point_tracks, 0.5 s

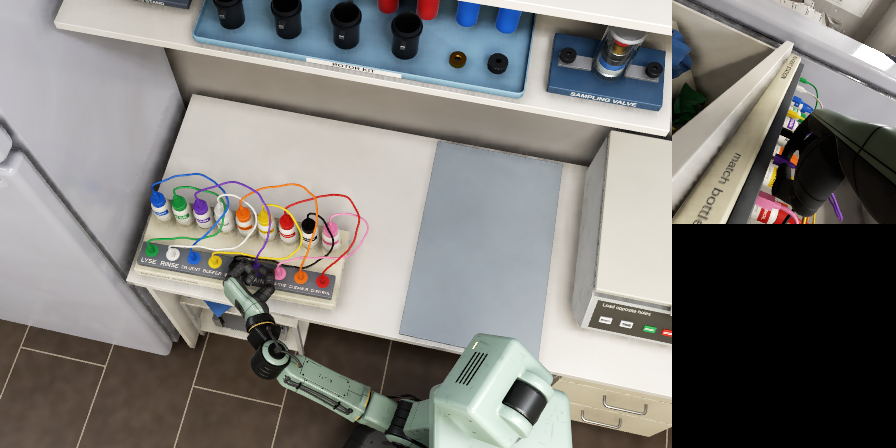R -185 90 1820, 32 -75 58, -94 -35 8, 0, tips 22 42 127, 25 67 130, 8 54 76, -14 51 67. Base. Camera 2530, -2 -41 -91
0: (236.8, 301.8, 1.751)
1: (260.9, 262.5, 1.820)
2: (253.1, 259.5, 1.821)
3: (0.022, 0.042, 0.127)
4: (0.025, 0.067, 0.130)
5: (0.008, 0.054, 0.076)
6: (-0.014, 0.051, 0.067)
base: (0.000, 0.000, 0.000)

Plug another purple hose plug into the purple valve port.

0: (238.8, 303.3, 1.766)
1: (262.6, 264.3, 1.835)
2: (254.8, 261.4, 1.836)
3: (0.025, 0.065, 0.113)
4: (0.030, 0.044, 0.114)
5: (0.008, 0.053, 0.076)
